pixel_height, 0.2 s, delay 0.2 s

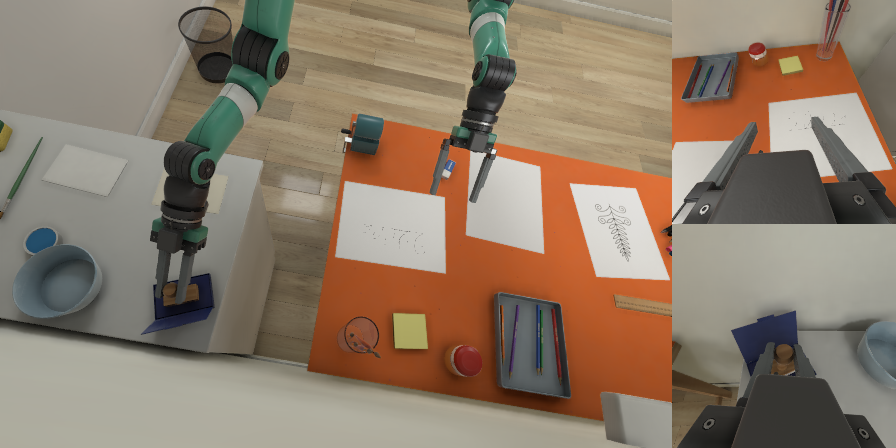R -236 630 107, -20 61 -76, -97 0 25, 26. L 330 610 335, -11 70 -71, -99 0 15, 80. Camera 704, 10 92 38, 99 -11 0

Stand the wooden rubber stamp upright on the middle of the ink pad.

R170292073500500500532 L453192094
